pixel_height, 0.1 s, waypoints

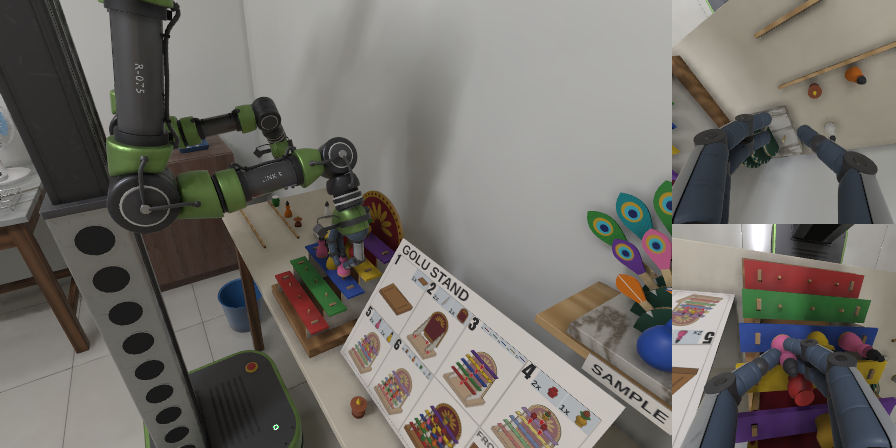R 15 480 647, -11 99 13, -61 -17 77, 3, tips 0 -11 145, 12 8 146, -12 11 147. L -156 474 1071, 21 96 -16, 1 16 99, 28, tips 0 23 145, 12 -22 147, -12 -22 147. Base. Camera 666, 0 51 86, 100 1 0

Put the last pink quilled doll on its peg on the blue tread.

R343263177500500500497t500505498i500495498m500492497 L288181192500500500501t500500500i500500500m500499500 B500500500
